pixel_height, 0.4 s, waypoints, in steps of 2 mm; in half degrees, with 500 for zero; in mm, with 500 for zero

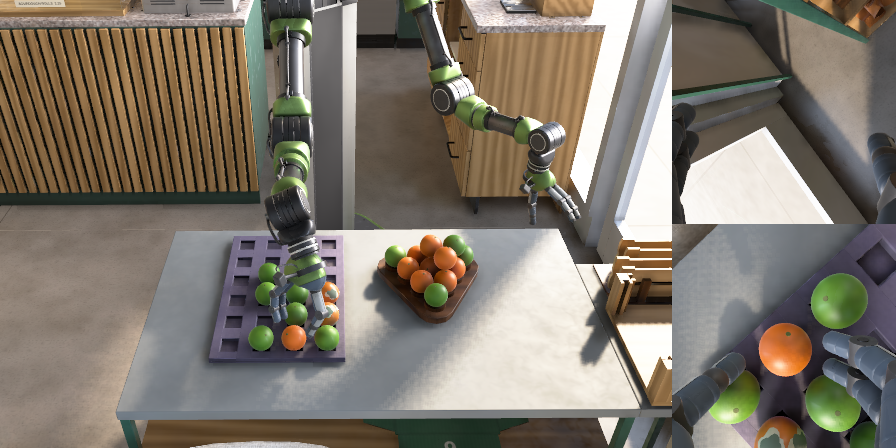R -91 947 967, -21 94 -27, -80 0 60, 59, tips 0 -39 146, 12 38 147, -12 38 147. L 599 1077 1506, 35 82 -44, -51 57 65, 126, tips 0 75 145, 12 -74 147, -12 -74 147. Camera 1781, -1 59 81, 100 1 0

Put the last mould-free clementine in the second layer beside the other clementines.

R295329406500499500501t500500500i500499500m500500500
